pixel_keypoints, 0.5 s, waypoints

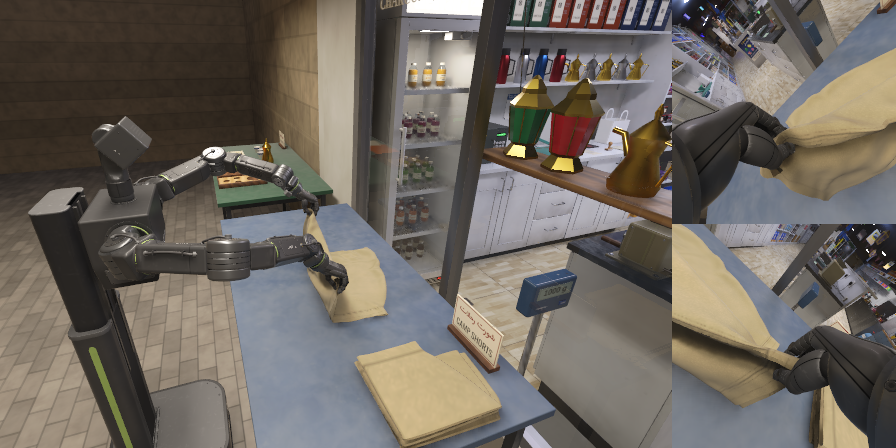R 0 206 1172, 4 90 44, 95 -17 26, 0, tips 14 38 102, 18 50 106, 0 48 105, -11 41 102, -23 43 92. L -104 -35 1476, 3 90 44, -97 13 -19, 0, tips 16 -40 101, 19 -52 106, 4 -47 104, -11 -42 102, -23 -44 92. Base. Camera 835, 0 -90 -43

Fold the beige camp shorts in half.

R487547497485595497491593497t505534476i497474486m503487493r500501500l500500500 L463445498462486498467485498t503469478i498527487m500511494r500500500l500500500 B528494499
